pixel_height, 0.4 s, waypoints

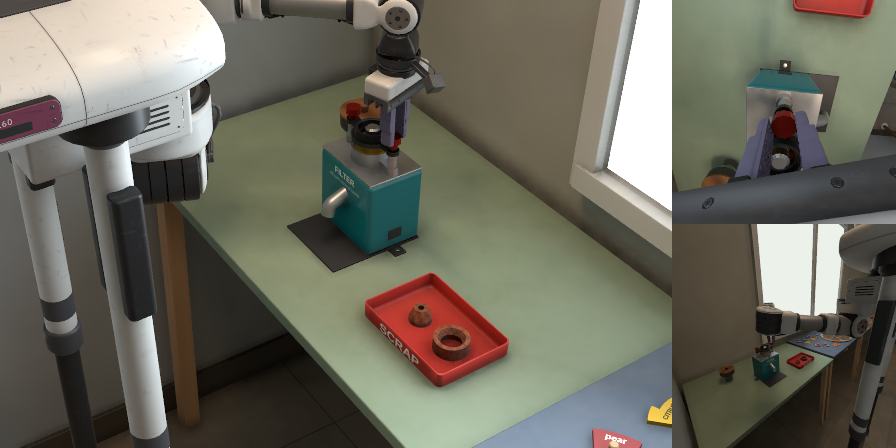R 109 985 1531, 0 100 0, -61 0 -79, 24. Base. Camera 1212, 1 61 79, 100 -2 0

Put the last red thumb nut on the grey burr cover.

R393134225500548500476 B500500500
